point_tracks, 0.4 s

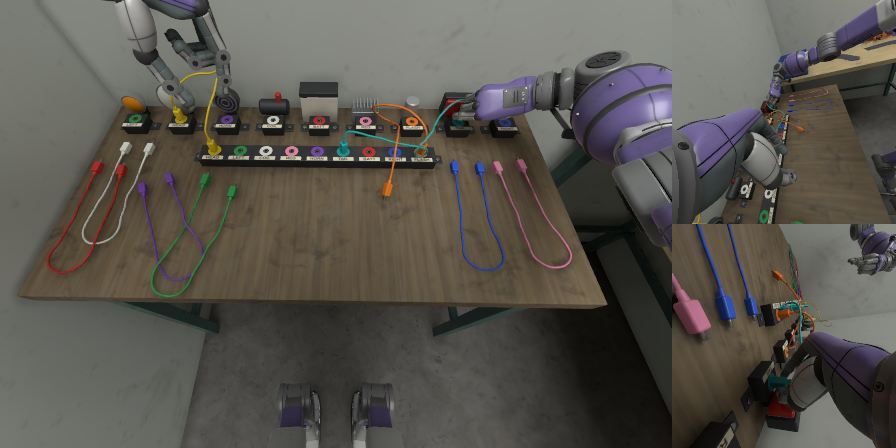R 292 -246 626, -23 -22 95, -97 17 -19, 5, tips 12 36 122, 15 68 126, 6 45 63, -10 43 56. L -158 -159 331, 10 66 74, -91 36 -20, 14, tips 15 -26 124, 15 -67 126, 6 -44 75, -10 -40 66. Base. Head 0 62. Camera 482, 0 -47 -88
0: (508.0, 104.4, 0.512)
1: (469.3, 113.4, 0.628)
2: (459.6, 114.5, 0.624)
3: (0.012, 0.036, 0.122)
4: (0.015, 0.068, 0.126)
5: (0.006, 0.045, 0.063)
6: (-0.010, 0.043, 0.056)
10: (139.6, -50.6, 0.242)
11: (187.9, 93.5, 0.328)
12: (216.6, 85.9, 0.335)
13: (0.015, -0.026, 0.124)
14: (0.015, -0.067, 0.126)
15: (0.006, -0.044, 0.075)
16: (-0.010, -0.040, 0.066)
base: (0.000, 0.000, 0.000)
head: (0.001, 1.080)

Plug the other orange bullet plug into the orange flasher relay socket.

0: (525.3, 81.4, 0.456)
1: (481.1, 96.1, 0.573)
2: (467.3, 97.4, 0.567)
3: (0.014, 0.027, 0.124)
4: (0.015, 0.067, 0.125)
5: (0.006, 0.043, 0.071)
6: (-0.010, 0.041, 0.063)
10: (139.9, -50.1, 0.242)
11: (187.8, 93.8, 0.328)
12: (217.0, 86.1, 0.335)
15: (0.006, -0.044, 0.074)
